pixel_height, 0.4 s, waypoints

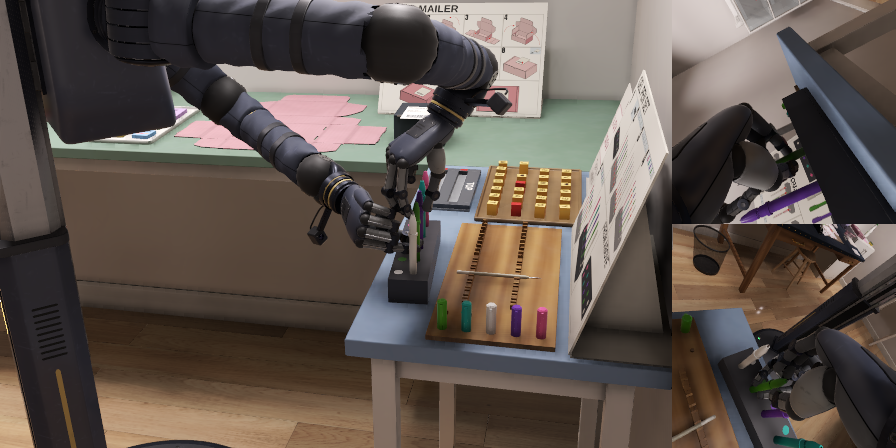R 102 485 1185, 0 100 1, -92 0 -40, 20, tips 15 30 124, 24 64 125, 7 64 125, -10 40 66, -22 39 59. L 95 549 1184, 93 26 -27, 28 0 96, 0, tips 16 -35 124, 16 -55 125, 7 -45 63, -10 -43 56, -22 -42 51. Base. Camera 615, -2 39 92, 100 5 0

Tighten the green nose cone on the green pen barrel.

R416205130499421499501t500500500i500501500r500500499l500500500 L412243067t504484495i502512496m500501501r500501500l500500500 B500500500
